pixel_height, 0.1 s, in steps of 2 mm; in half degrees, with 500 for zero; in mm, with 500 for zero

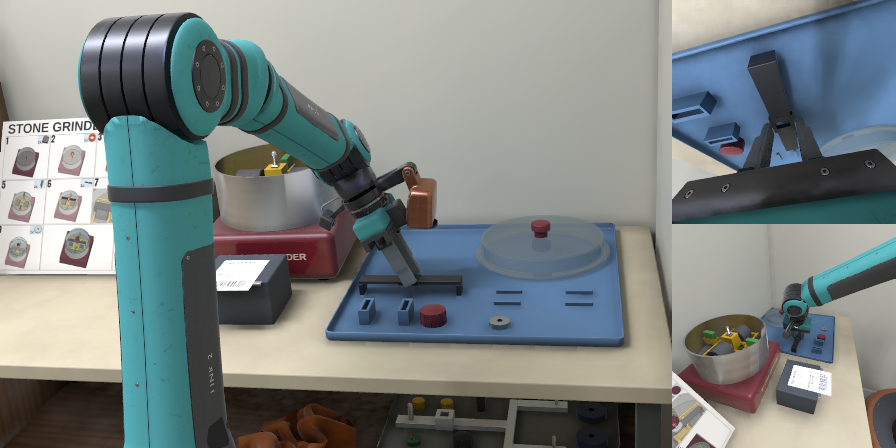R 57 571 1323, 42 90 -11, 25 0 97, 31. Camera 1369, -4 34 94, 99 11 0

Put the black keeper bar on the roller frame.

R409272399500500500470
